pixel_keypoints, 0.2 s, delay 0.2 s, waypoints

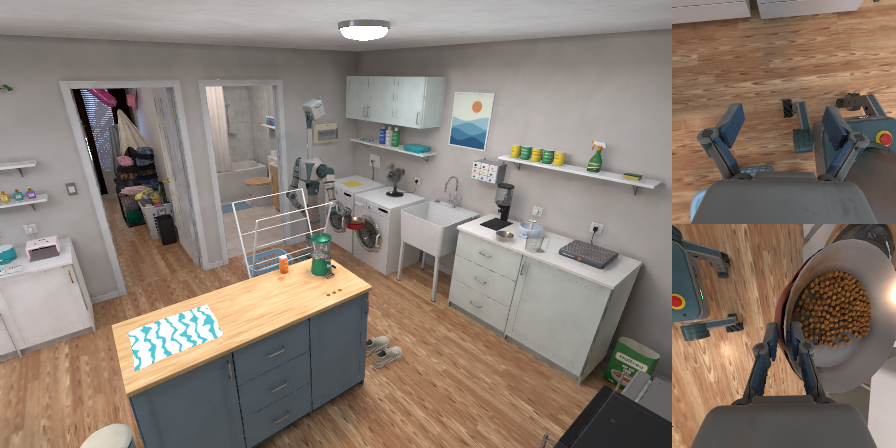R 127 -2 3661, 5 58 81, 80 -51 31, 16. L -196 49 3929, 51 63 58, 48 36 -80, 96. Base. Camera 2173, 0 -92 -39

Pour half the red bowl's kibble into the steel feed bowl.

R511491498511502500511501498 L476495500484508500480502500 B500500500
